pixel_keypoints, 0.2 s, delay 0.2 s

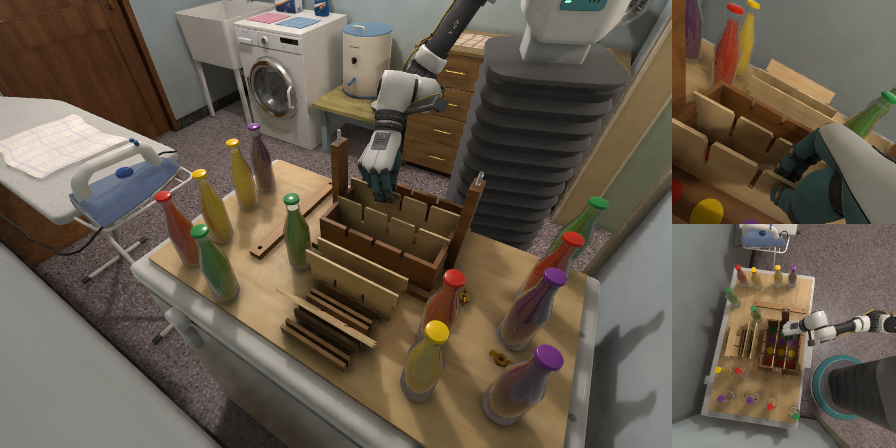R 118 -62 720, 19 81 55, -53 56 -64, 0, tips 15 40 123, 22 54 125, 6 53 125, -10 43 56, -22 42 51. Base. Camera 1425, -3 -71 -70

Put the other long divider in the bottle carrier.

R547383509554455507550462507t505537478i497478488m498481488r500499500l501500500 B500500500
